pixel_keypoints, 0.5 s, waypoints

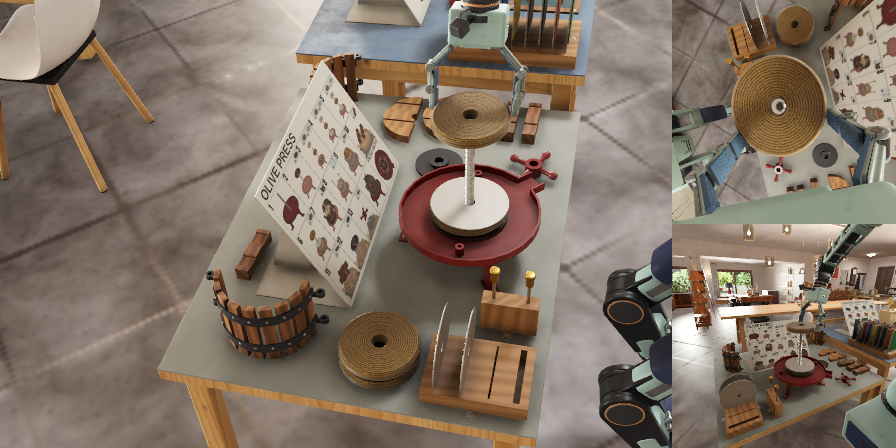R 244 -204 1567, 2 88 48, -96 -12 25, 129. Base. Camera 1274, -9 -72 -69

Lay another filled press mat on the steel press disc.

R640256517675357518597347516 B499500500
